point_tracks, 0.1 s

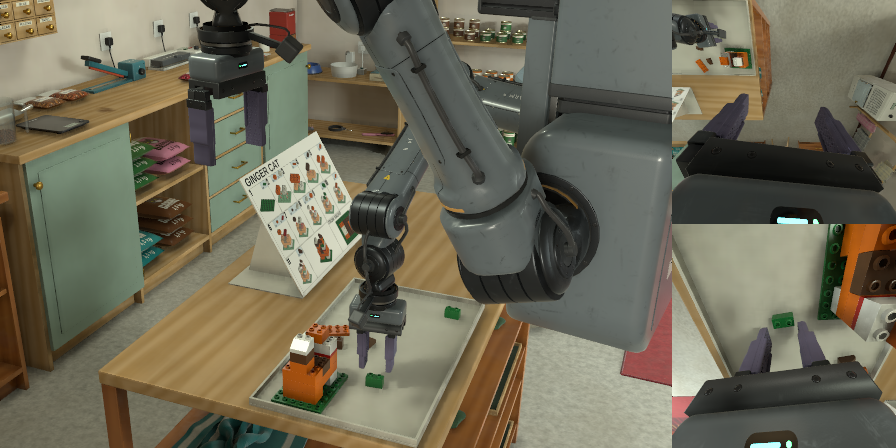R 74 251 1434, 0 92 38, -96 -11 24, 38. L -137 -103 1029, 0 92 38, -53 32 -78, 94. Base. Camera 831, 0 -92 -38
0: (377.2, 302.1, 1.389)
1: (391.2, 362.6, 1.427)
2: (360.0, 357.8, 1.442)
10: (225.9, 52.1, 0.984)
11: (201.4, 155.3, 0.985)
12: (256.8, 134.2, 1.074)
base: (0.000, 0.000, 0.000)

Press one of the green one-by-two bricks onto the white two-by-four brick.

0: (377.0, 305.3, 1.392)
1: (390.9, 365.7, 1.431)
2: (359.9, 360.7, 1.445)
10: (225.7, 52.1, 0.984)
11: (201.3, 155.2, 0.985)
12: (256.6, 134.1, 1.074)
